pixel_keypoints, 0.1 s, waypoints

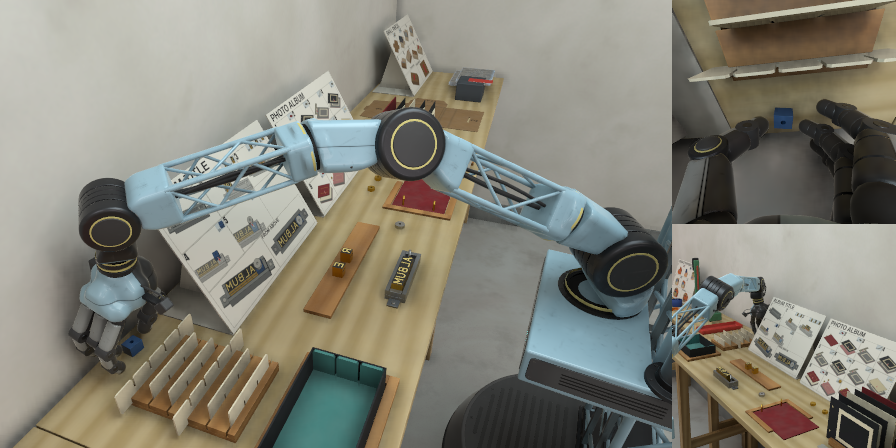R -372 202 871, -16 78 61, -49 48 -73, 41, tips 0 -33 176, 30 51 178, 0 31 178, -30 51 178. Base. Camera 681, 0 -84 -54

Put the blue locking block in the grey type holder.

R287600507306654503282683508t500500500i500500500m500501499r500500500 B500500500
